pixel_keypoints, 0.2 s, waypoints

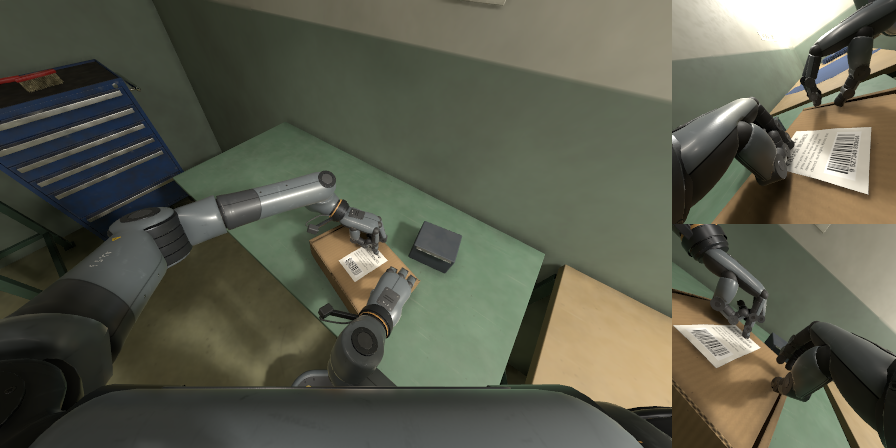R 134 152 556, 29 21 93, 54 -84 2, 21, tips 17 28 123, 25 66 125, 6 65 124, -14 66 121. L 111 70 637, 40 75 52, -86 12 49, 0, tips 24 -44 81, 24 -49 124, 6 -44 75, -13 -40 67. Base. Head 0 52. Camera 640, 0 -62 -79

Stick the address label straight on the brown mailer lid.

R548594508547602506558578506t499498500i500500500m500500500r500500500 L523489506534538505541537505t500500500i500496501m500500500r500500500 B500500500
